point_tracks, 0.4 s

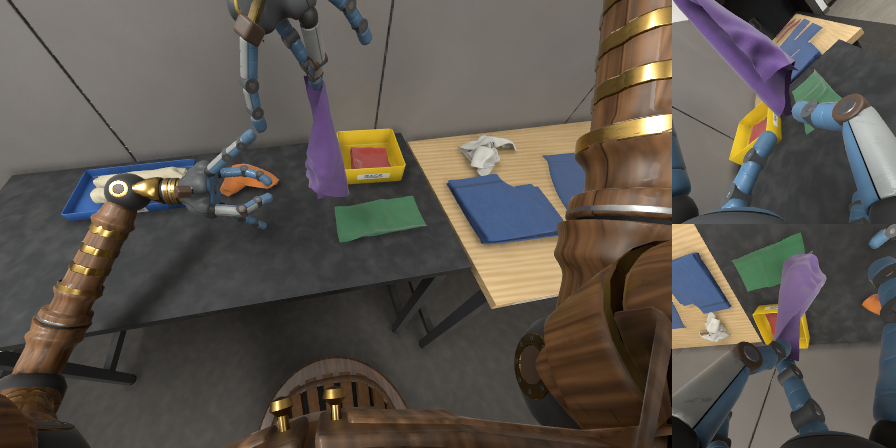R -38 -240 429, 27 38 88, -61 -64 46, 0, tips 0 -3 178, 115 0 177, -10 7 182, -115 0 177. L -170 -83 619, 98 -5 21, 17 80 -58, 32, tips 0 26 179, 146 0 158, 0 -26 179, -145 0 158. Base. Head -10 54. Camera 647, 0 -59 -81
0: (278.1, -7.0, 0.323)
1: (315.3, 80.0, 0.424)
2: (308.4, 75.3, 0.433)
3: (0.000, -0.003, 0.178)
4: (0.115, 0.000, 0.177)
5: (-0.010, 0.007, 0.182)
6: (-0.115, 0.000, 0.177)
10: (209.5, 189.5, 0.593)
11: (263.9, 196.3, 0.604)
12: (263.7, 180.5, 0.634)
13: (0.000, 0.026, 0.179)
14: (0.146, 0.000, 0.158)
15: (0.000, -0.026, 0.179)
16: (-0.145, 0.000, 0.158)
base: (0.000, 0.000, 0.000)
head: (-0.172, 0.942)

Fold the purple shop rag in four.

0: (274.6, -8.9, 0.327)
1: (313.2, 80.2, 0.424)
2: (308.4, 75.0, 0.434)
3: (0.000, 0.009, 0.171)
5: (0.000, -0.019, 0.168)
6: (-0.116, 0.000, 0.177)
10: (209.5, 189.8, 0.594)
11: (263.9, 196.5, 0.605)
12: (263.6, 180.8, 0.635)
16: (-0.146, 0.000, 0.158)
